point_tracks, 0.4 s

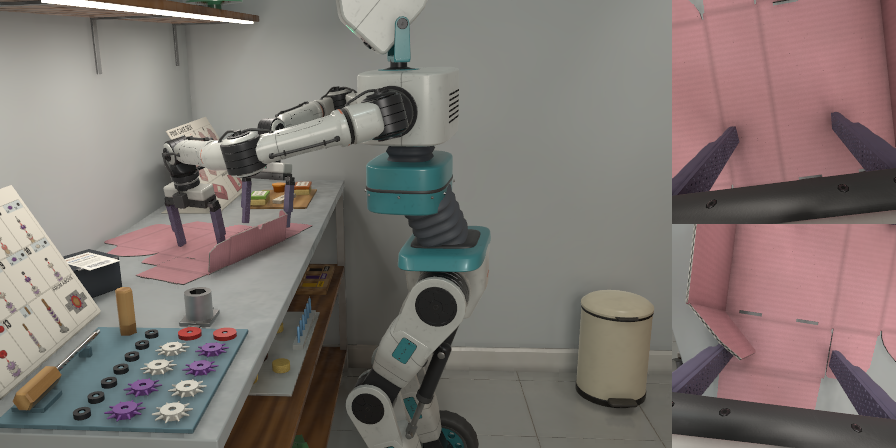R -198 -8 1932, -7 100 7, -87 -9 48, 128. L -350 52 1783, 13 90 42, 87 10 -49, 128. Base. Camera 512, -3 -97 -25
0: (267.3, 177.6, 1.924)
1: (286.8, 222.5, 1.896)
2: (243.6, 217.8, 1.967)
10: (190.6, 201.2, 1.733)
11: (223.0, 246.5, 1.747)
12: (179.3, 239.8, 1.819)
base: (0.000, 0.000, 0.000)

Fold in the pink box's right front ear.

0: (250.7, 185.4, 1.873)
1: (270.2, 231.8, 1.847)
2: (226.6, 226.1, 1.918)
10: (191.7, 205.8, 1.734)
11: (224.2, 251.1, 1.749)
12: (180.6, 244.1, 1.821)
